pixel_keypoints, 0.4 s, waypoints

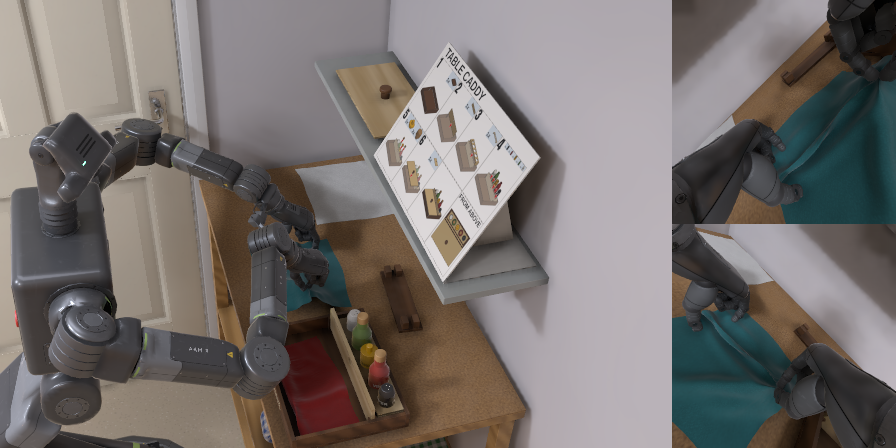R -66 141 2029, -4 75 67, 86 -31 40, 0, tips 16 39 123, 17 53 123, 7 45 63, -10 43 56, -22 42 51. L -89 63 2183, 2 79 62, -100 4 -2, 37, tips 16 -10 125, 15 -79 125, 6 -44 74, -10 -40 66, -22 -39 60. Base. Camera 1468, 2 -77 -64

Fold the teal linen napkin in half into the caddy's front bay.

R472533500466593499475587501t500508497i501493497m500500500r500500500l501499501 L466478502462536502477534502t499490499i500500500m500500500r500500500l500500499 B500500500
